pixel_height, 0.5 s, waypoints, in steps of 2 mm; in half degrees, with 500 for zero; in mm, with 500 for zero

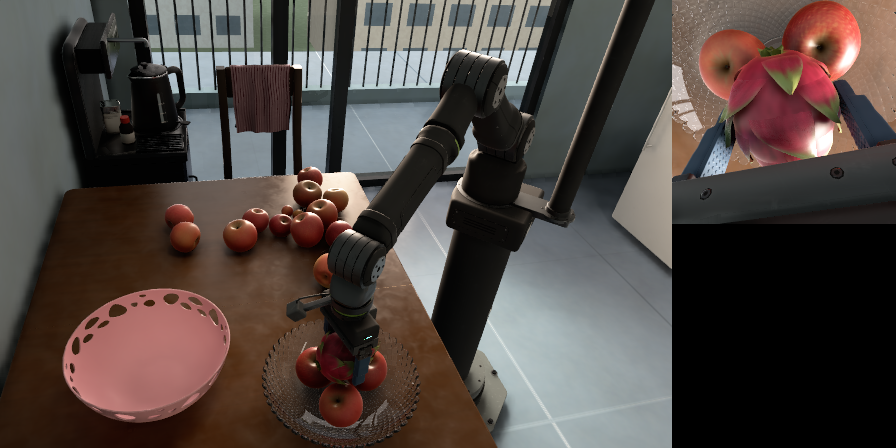R 66 716 597, 0 100 0, -50 0 87, 87. Camera 1569, 4 58 81, 100 -7 0

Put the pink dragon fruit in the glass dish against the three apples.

R344357424500500500523
